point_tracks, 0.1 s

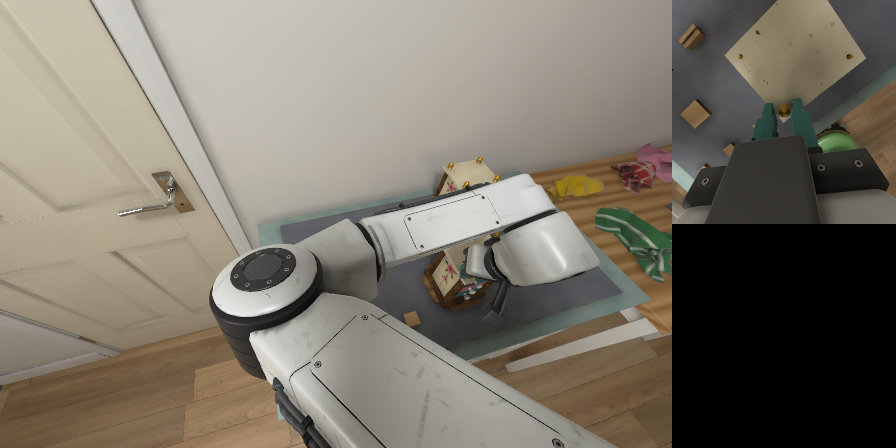R 282 101 538, 8 30 95, 97 20 -15, 21. Base. Camera 679, 0 -60 -80
0: (502.3, 262.7, 0.424)
1: (461.3, 269.6, 0.542)
2: (482.3, 274.3, 0.535)
base: (0.000, 0.000, 0.000)

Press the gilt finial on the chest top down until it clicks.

0: (503.7, 248.7, 0.426)
1: (461.6, 267.2, 0.537)
2: (482.8, 271.9, 0.531)
